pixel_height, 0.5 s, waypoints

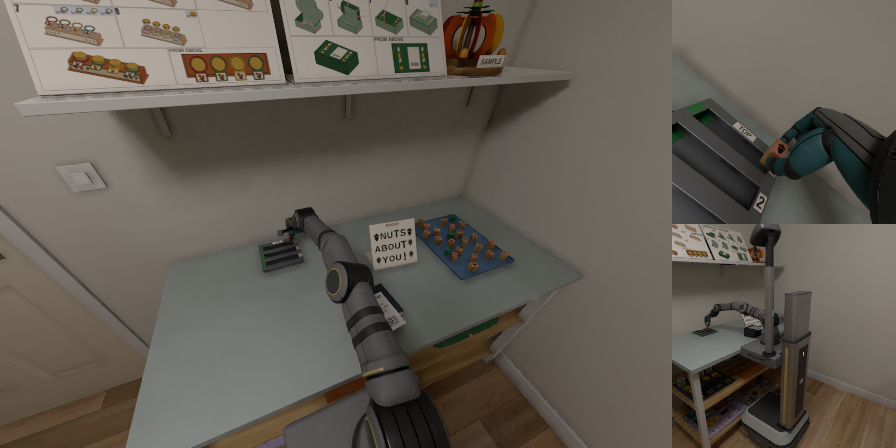R -187 620 719, -19 98 7, -37 -14 92, 11, tips 14 22 104, 13 54 105, 6 38 53. Base. Camera 677, 0 62 79, 100 0 0

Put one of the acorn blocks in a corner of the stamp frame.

R290238037501500500489t501509498i501492498m500500500 B500500500
